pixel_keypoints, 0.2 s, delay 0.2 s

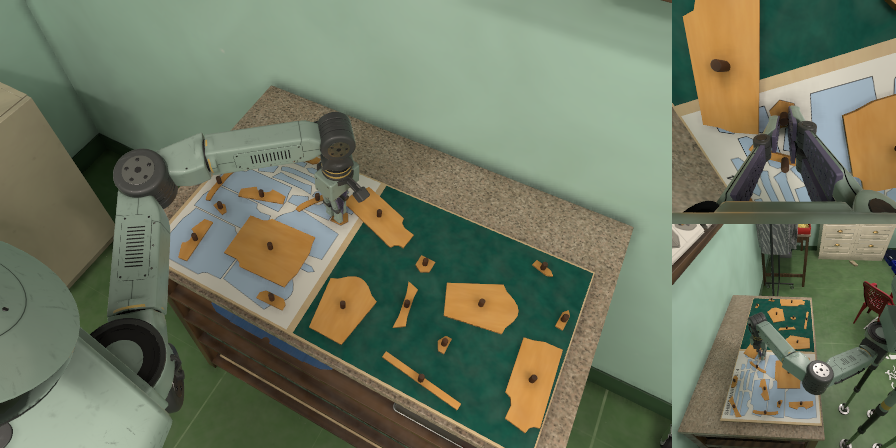R 5 -33 1221, 2 55 84, -72 59 -37, 11. Base. Camera 1042, -2 -55 -84

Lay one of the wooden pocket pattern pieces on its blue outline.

R500430501509469504493487498 B500500500
